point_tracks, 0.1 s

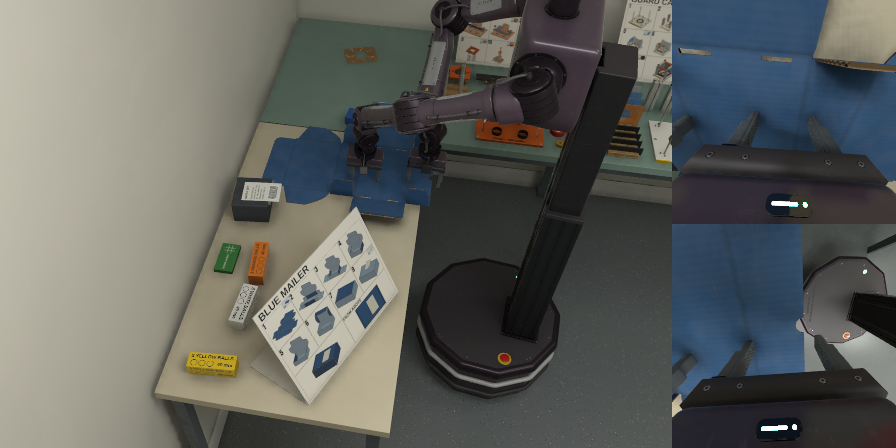R 281 -139 2163, -4 64 77, 98 16 -8, 86. L 94 -154 2172, 3 54 84, -98 -14 12, 70. Base. Camera 2382, 0 -65 -76
0: (427.8, 153.1, 2.071)
1: (405.9, 177.4, 2.167)
2: (438.6, 182.6, 2.159)
10: (364.3, 152.3, 2.071)
11: (350.3, 173.8, 2.177)
12: (377.6, 177.4, 2.167)
base: (0.000, 0.000, 0.000)

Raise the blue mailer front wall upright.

0: (427.1, 153.1, 2.073)
1: (405.2, 177.3, 2.169)
2: (438.0, 182.6, 2.160)
10: (364.5, 154.5, 2.077)
11: (350.6, 175.8, 2.184)
12: (377.8, 179.4, 2.173)
base: (0.000, 0.000, -0.001)
